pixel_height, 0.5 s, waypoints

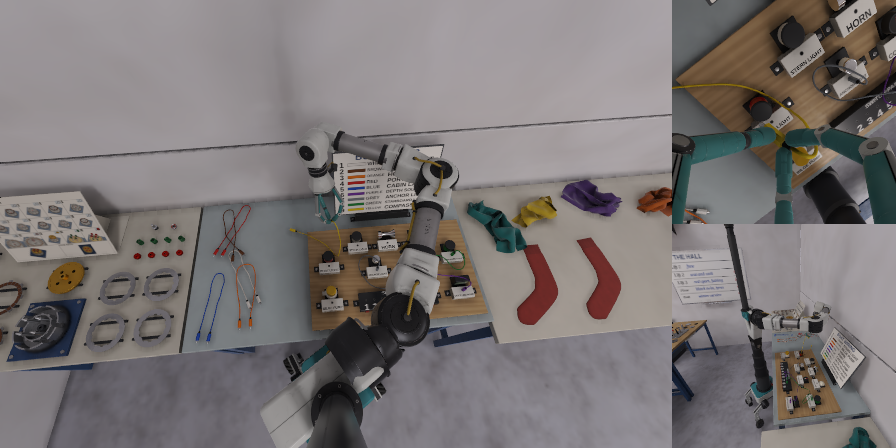R -21 861 469, 17 94 -30, 47 -35 -81, 9, tips 0 -15 199, 8 4 199, -8 5 198. Base. Camera 1105, 0 89 46, 100 0 0

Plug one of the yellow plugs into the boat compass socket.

R333225199485522493491t500500500i494499498m506499498 B500500500
